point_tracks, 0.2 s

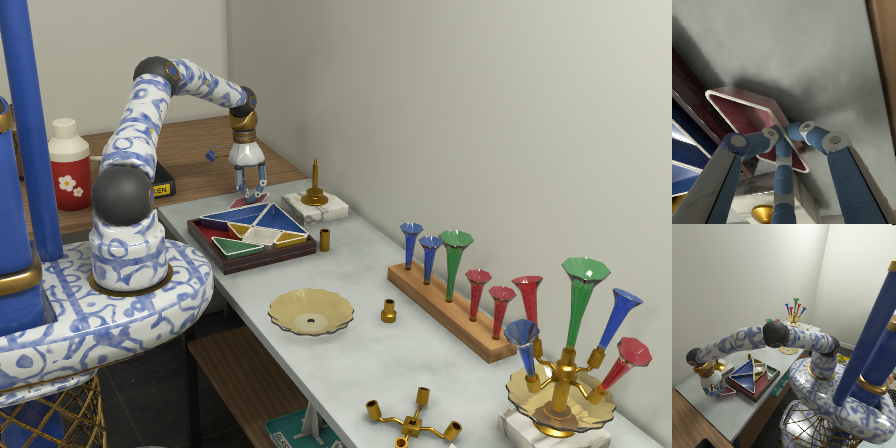R -225 -69 2051, 4 95 32, 47 -30 83, 1, tips 0 -6 147, 10 6 146, -6 3 147. Base. Camera 893, 3 -89 -45
0: (244.8, 151.2, 2.012)
1: (246.1, 197.4, 2.042)
2: (250.6, 195.2, 2.059)
3: (0.000, -0.006, 0.147)
4: (0.010, 0.006, 0.146)
5: (-0.006, 0.003, 0.147)
base: (0.000, 0.000, 0.000)

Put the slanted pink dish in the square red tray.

0: (244.9, 150.7, 2.011)
1: (242.6, 198.6, 2.028)
2: (254.3, 192.9, 2.072)
3: (0.000, 0.020, 0.126)
4: (-0.023, -0.013, 0.117)
5: (0.026, -0.014, 0.115)
